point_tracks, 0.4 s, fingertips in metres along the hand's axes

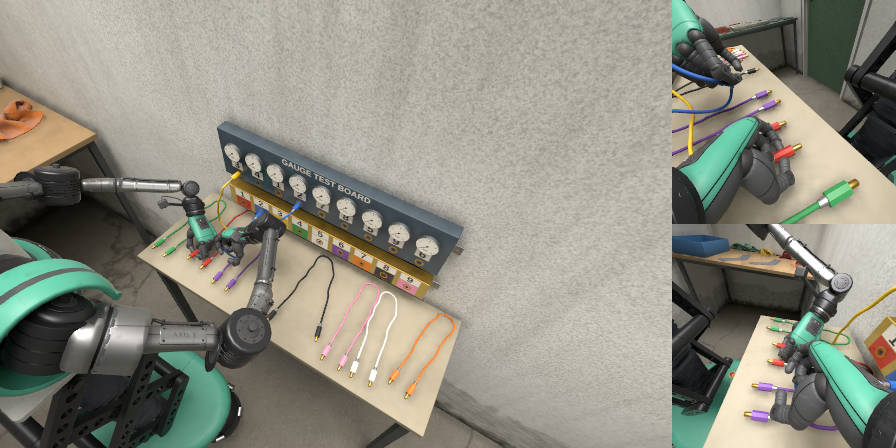R -335 107 1022, -39 81 43, -75 -55 37, 15, tips 17 26 107, 17 68 107, 6 44 74, -10 40 66, -21 39 60. L -468 105 1121, -37 82 44, -77 -54 34, 0, tips 18 -37 105, 18 -61 106, 6 -44 66, -9 -40 60, -21 -39 55. Base. Camera 967, 8 -63 -77
0: (234.6, 226.2, 0.970)
1: (228.0, 261.7, 1.016)
2: (220.9, 254.9, 1.029)
3 thumb: (0.017, 0.026, 0.107)
4 index: (0.017, 0.068, 0.107)
5 middle: (0.006, 0.044, 0.074)
6 ring: (-0.010, 0.040, 0.066)
7 little: (-0.021, 0.039, 0.060)
10: (201.3, 225.3, 1.069)
11: (192.2, 253.0, 1.125)
12: (196.0, 256.5, 1.118)
13 thumb: (0.018, -0.037, 0.105)
14 index: (0.018, -0.061, 0.106)
15 middle: (0.006, -0.044, 0.066)
16 ring: (-0.009, -0.040, 0.060)
17 little: (-0.021, -0.039, 0.055)
base: (0.000, 0.000, 0.000)

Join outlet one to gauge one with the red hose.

0: (234.5, 226.2, 0.971)
1: (227.9, 261.7, 1.016)
2: (220.8, 255.0, 1.029)
6 ring: (-0.010, 0.040, 0.067)
7 little: (-0.021, 0.039, 0.059)
10: (200.2, 223.5, 1.061)
11: (191.1, 251.5, 1.117)
12: (194.9, 254.9, 1.110)
13 thumb: (0.019, -0.049, 0.098)
14 index: (0.021, -0.047, 0.099)
15 middle: (0.007, -0.044, 0.062)
16 ring: (-0.010, -0.041, 0.056)
17 little: (-0.021, -0.040, 0.052)
